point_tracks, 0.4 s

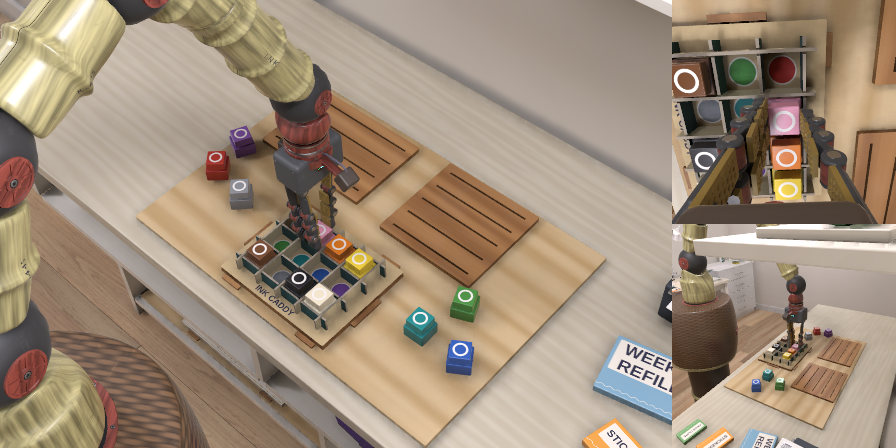R -27 1 1581, 7 63 77, 69 -59 41, 29. Base. Camera 2109, -7 -63 -77
0: (309.7, 170.9, 1.489)
1: (305.4, 233.6, 1.571)
2: (328.3, 214.3, 1.592)
base: (0.000, 0.000, 0.000)

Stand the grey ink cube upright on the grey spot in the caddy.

0: (309.2, 171.1, 1.489)
1: (301.4, 236.7, 1.569)
2: (331.3, 211.6, 1.595)
